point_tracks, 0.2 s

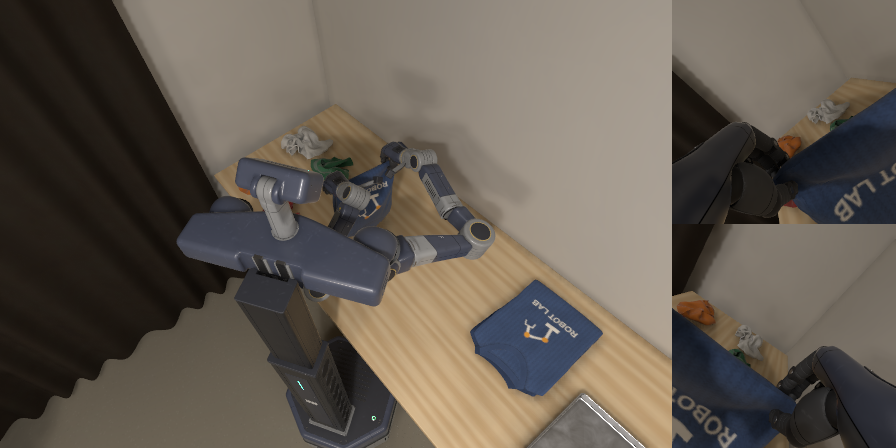R 185 -216 1596, -7 32 94, -54 -81 24, 7, tips 15 34 124, 22 55 126, 4 56 125, -13 49 122, -27 50 109. L 8 -119 1554, -4 31 95, 49 84 -25, 5, tips 16 -38 124, 21 -60 125, 4 -56 126, -13 -52 121, -27 -53 109. Base. Camera 1516, -13 -59 -80
0: (392.4, 147.3, 1.483)
1: (388.1, 166.3, 1.593)
2: (384.0, 160.6, 1.599)
3: (0.015, 0.034, 0.124)
4: (0.022, 0.055, 0.126)
5: (0.004, 0.056, 0.125)
6: (-0.013, 0.049, 0.122)
7: (-0.027, 0.050, 0.109)
10: (339.2, 175.2, 1.440)
11: (339.1, 192.1, 1.551)
12: (335.7, 186.4, 1.557)
13: (0.016, -0.038, 0.124)
14: (0.021, -0.060, 0.125)
15: (0.004, -0.056, 0.126)
16: (-0.013, -0.052, 0.121)
17: (-0.027, -0.053, 0.109)
base: (0.000, 0.000, 0.000)

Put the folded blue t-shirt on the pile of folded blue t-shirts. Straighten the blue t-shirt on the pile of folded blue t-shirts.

0: (391.3, 145.5, 1.461)
1: (387.0, 163.0, 1.574)
2: (384.3, 158.4, 1.579)
3: (0.016, 0.044, 0.121)
4: (0.020, 0.048, 0.124)
5: (0.004, 0.052, 0.124)
6: (-0.012, 0.049, 0.121)
10: (334.6, 170.2, 1.430)
11: (335.1, 186.0, 1.543)
12: (332.7, 181.1, 1.548)
13: (0.016, -0.050, 0.120)
14: (0.021, -0.055, 0.123)
15: (0.004, -0.050, 0.123)
17: (-0.027, -0.054, 0.109)
